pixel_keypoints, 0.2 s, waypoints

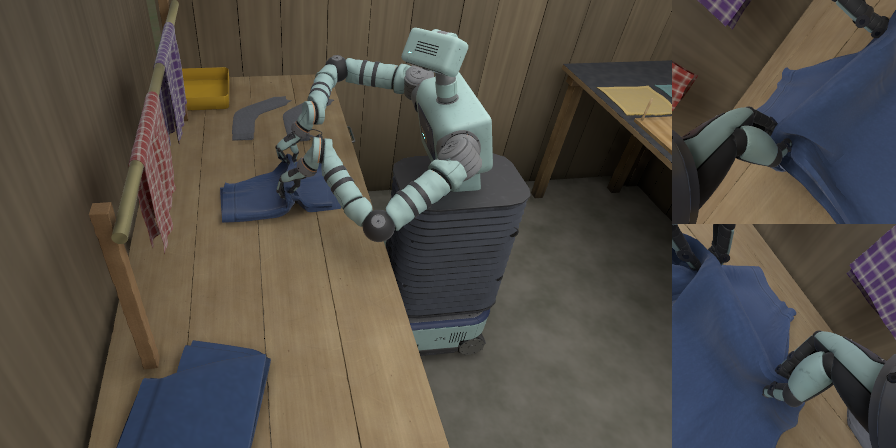R -171 -209 1806, -4 76 65, -96 16 -23, 1, tips 14 16 104, 16 29 100, 4 30 101. L -145 -93 1677, -3 75 66, 100 1 3, 0, tips 16 -47 97, 17 -60 105, 5 -55 106. Base. Camera 1893, 4 -75 -66

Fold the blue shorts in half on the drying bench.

R449367504452412504449413505t503535486i497487491m500496497 L453414505t501483489i500520493m500515493 B500500500
